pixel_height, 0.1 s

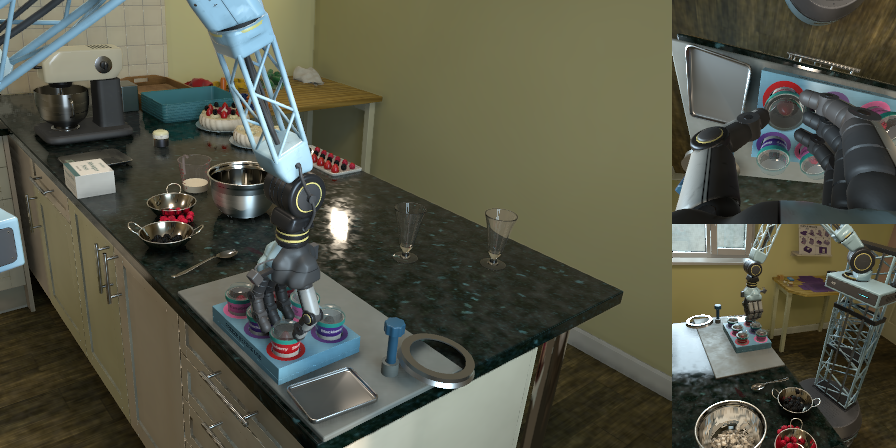R -56 670 1033, -2 100 2, -73 -3 68, 42, tips 0 -31 175, 30 28 177, 0 35 178, -30 27 177. Camera 782, 2 41 91, 100 -5 0

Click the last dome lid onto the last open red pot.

R286328099500500500485t500503500i500500500m500492500r500500500
